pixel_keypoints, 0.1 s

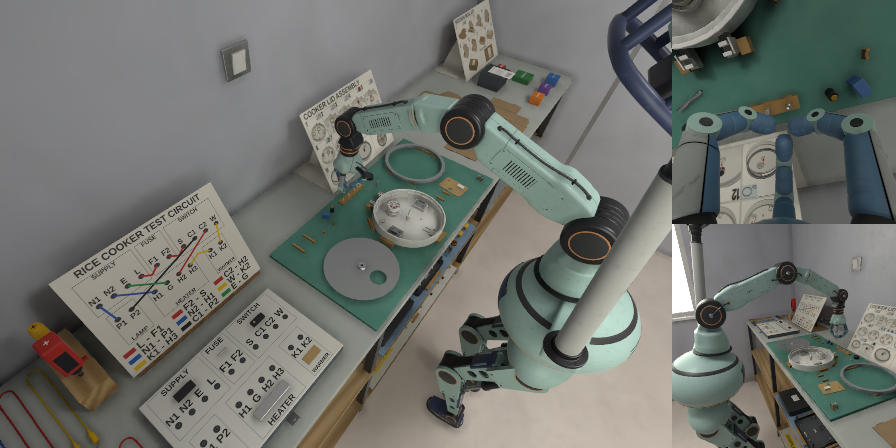R 36 -124 1309, -3 67 74, -99 6 -10, 13, tips 0 -17 132, 11 7 131, -11 7 131. Base. Camera 967, 4 -67 -74

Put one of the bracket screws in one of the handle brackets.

R509407509513449509501449508t500501500i503502501m497501501 B500500500
